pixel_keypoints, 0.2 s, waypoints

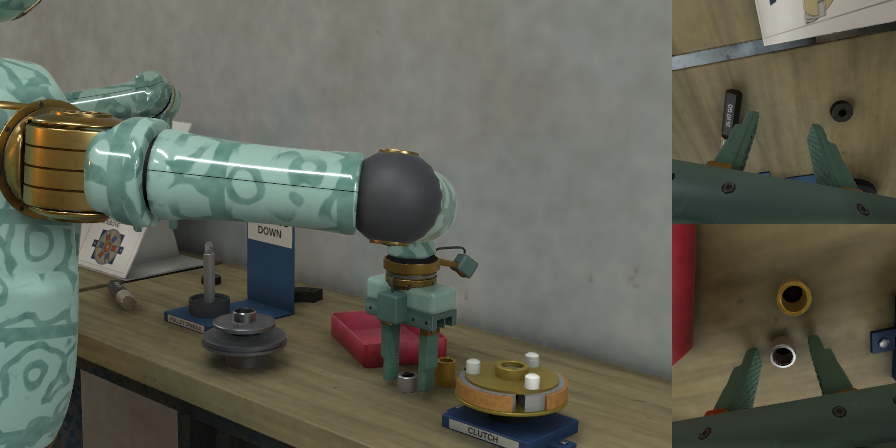R 91 190 1375, -2 98 19, 71 15 -69, 48. L -304 -2 1840, -1 98 20, 93 -6 37, 50. Base. Camera 472, 1 -98 -19

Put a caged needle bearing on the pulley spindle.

R573587500560719493582729508 L318391500 B500500500
